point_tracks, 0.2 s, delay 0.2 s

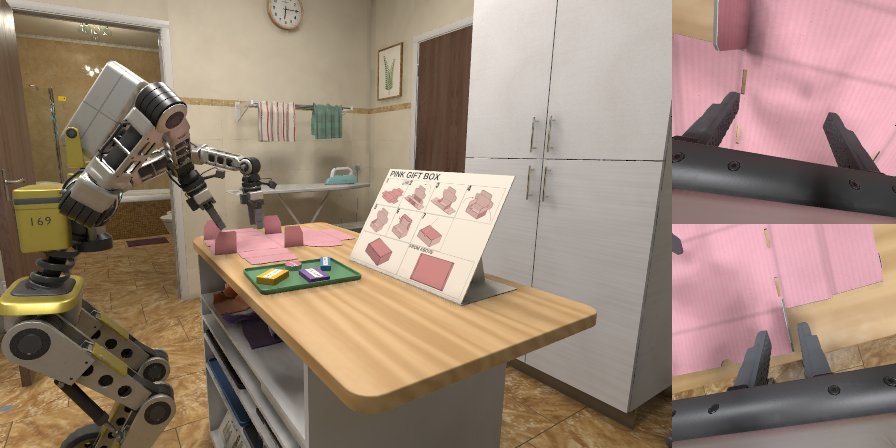R -357 0 1227, 44 82 37, 43 16 -89, 30. L -292 -2 1457, 7 98 21, 44 16 -88, 90. Base. Camera 319, 0 -98 -18
0: (197.0, 190.1, 1.183)
1: (217.7, 221.9, 1.249)
2: (220.6, 224.5, 1.205)
10: (251.4, 189.8, 1.432)
11: (259.2, 224.9, 1.408)
12: (251.3, 220.1, 1.506)
base: (0.000, 0.000, 0.000)

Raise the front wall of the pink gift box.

0: (197.3, 200.9, 1.190)
1: (218.1, 232.1, 1.254)
2: (220.6, 234.7, 1.215)
10: (253.6, 201.1, 1.415)
11: (261.4, 236.8, 1.392)
12: (253.3, 231.2, 1.489)
